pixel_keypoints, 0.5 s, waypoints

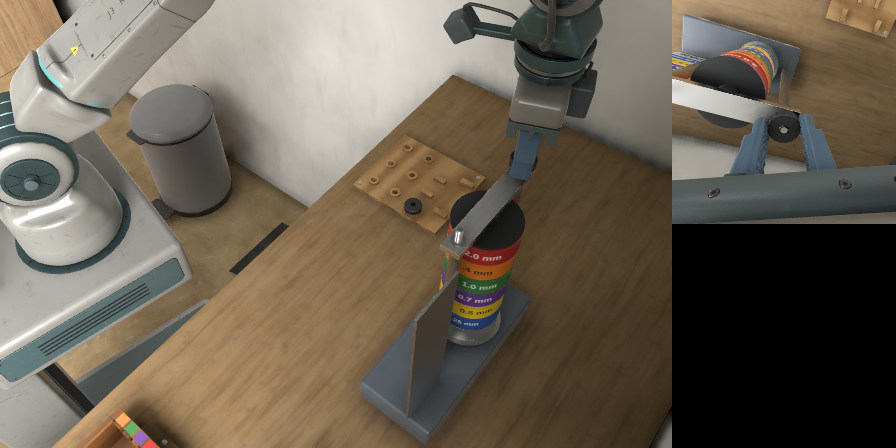R 203 -74 680, 5 61 79, 33 -76 56, 29. Base. Camera 822, -5 -61 -79

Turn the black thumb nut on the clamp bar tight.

R709264506681430498690368512 B500500500
